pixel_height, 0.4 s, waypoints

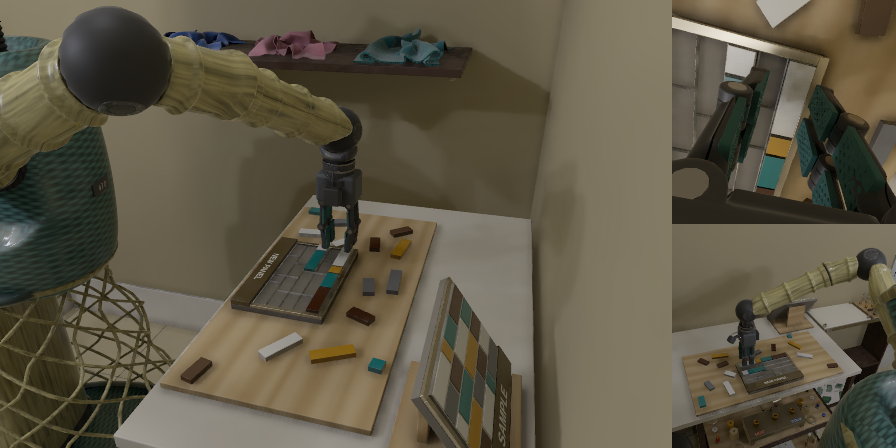R -3 542 990, -1 100 0, 94 1 -33, 36. Base. Camera 617, -1 46 89, 100 2 0

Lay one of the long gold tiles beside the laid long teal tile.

R394228069500511500500 B500500500
